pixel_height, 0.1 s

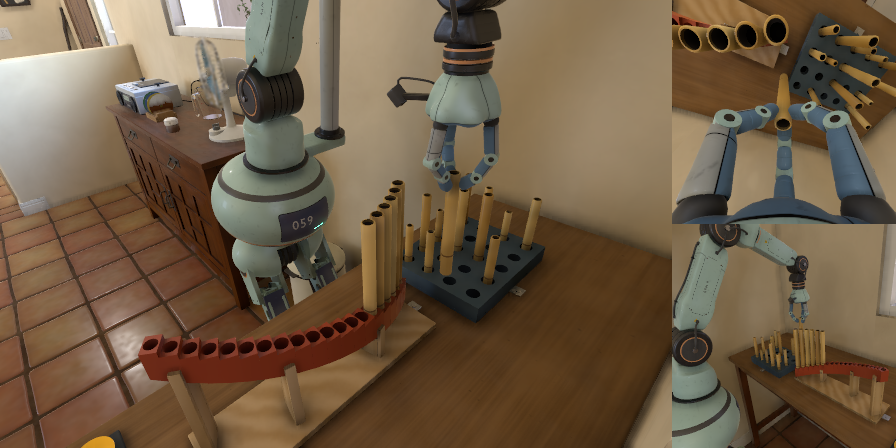R 157 245 502, 0 100 0, 84 0 55, 12, tips 0 -15 146, 12 7 145, -11 7 145. Base. Camera 520, -3 52 85, 100 7 0

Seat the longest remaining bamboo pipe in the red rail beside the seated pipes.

R440182292500489500488t500515492i482489488m517489488 B500500500
